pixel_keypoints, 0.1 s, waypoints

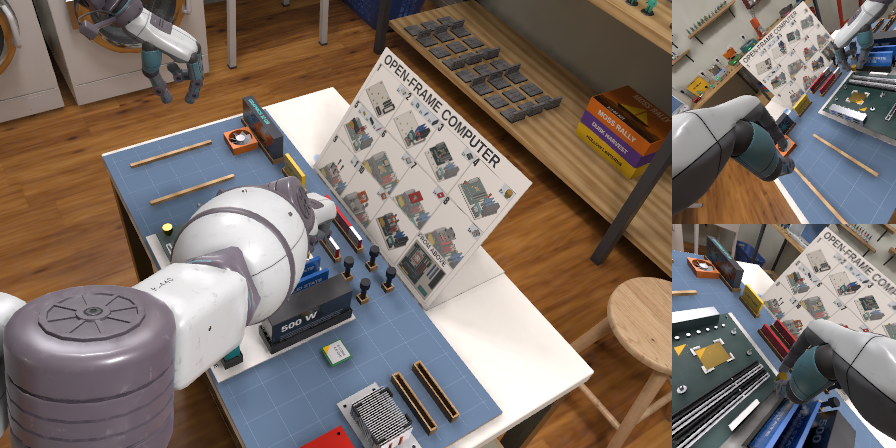R -54 48 1103, -8 66 75, 56 -59 58, 4, tips 21 40 153, 24 73 155, 9 56 79. L -305 -251 1184, -7 66 75, -99 3 -12, 10, tips 21 -37 154, 23 -79 155, 9 -55 92. Camera 926, 8 -66 -75

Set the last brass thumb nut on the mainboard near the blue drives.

R471476507465547508472538505t503509498i500491497m500500500 L334224500337306500349306499t500500500i500500499
